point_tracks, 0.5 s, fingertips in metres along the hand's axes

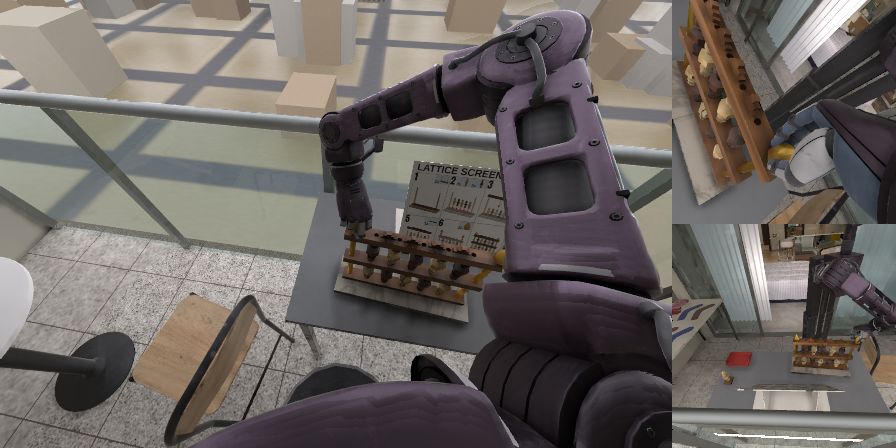R 47 0 541, -3 52 85, 31 82 -49, 16, tips 13 26 103, 21 50 104, 4 58 105, -8 34 52, -17 33 47. Base. Head -15 54. Camera 723, 0 -58 -81
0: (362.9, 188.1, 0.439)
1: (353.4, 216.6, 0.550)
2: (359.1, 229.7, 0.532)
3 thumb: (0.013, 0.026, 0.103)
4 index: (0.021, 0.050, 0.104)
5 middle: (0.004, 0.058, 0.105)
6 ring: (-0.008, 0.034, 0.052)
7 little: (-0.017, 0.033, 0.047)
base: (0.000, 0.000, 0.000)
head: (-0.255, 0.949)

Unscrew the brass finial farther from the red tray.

0: (363.6, 185.2, 0.436)
1: (350.5, 219.5, 0.539)
2: (359.1, 225.0, 0.533)
3 thumb: (0.012, 0.029, 0.103)
4 index: (0.020, 0.050, 0.105)
5 middle: (0.005, 0.052, 0.104)
6 ring: (-0.008, 0.035, 0.048)
7 little: (-0.017, 0.033, 0.044)
base: (0.000, 0.000, 0.001)
